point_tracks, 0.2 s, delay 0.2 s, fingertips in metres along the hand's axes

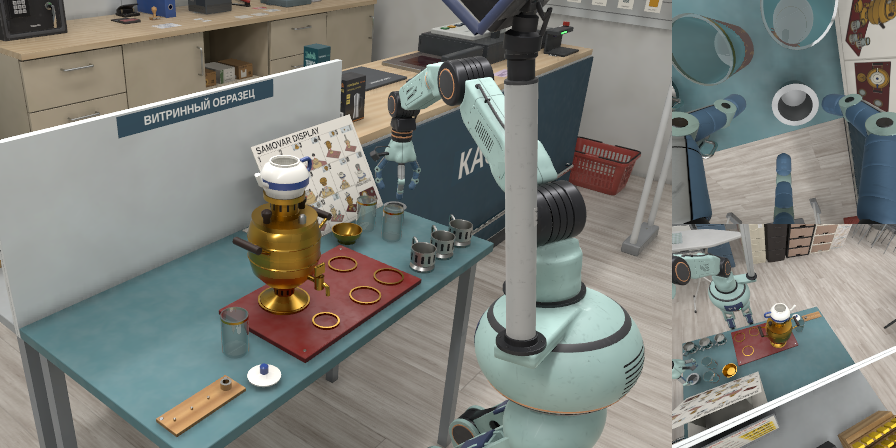R 180 -104 1986, -3 90 43, -2 -44 90, 84, tips 0 -50 146, 43 25 146, -43 25 147. Base. Camera 879, 3 -90 -44
0: (399.7, 148.1, 1.934)
1: (398.6, 194.2, 1.940)
2: (395.0, 180.4, 2.033)
3 thumb: (0.000, -0.050, 0.146)
4 index: (0.043, 0.025, 0.146)
5 middle: (-0.043, 0.025, 0.147)
base: (0.000, 0.000, 0.000)

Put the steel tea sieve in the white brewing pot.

0: (398.5, 157.2, 1.963)
1: (397.3, 202.6, 1.970)
2: (393.4, 188.3, 2.063)
3 thumb: (0.000, -0.050, 0.147)
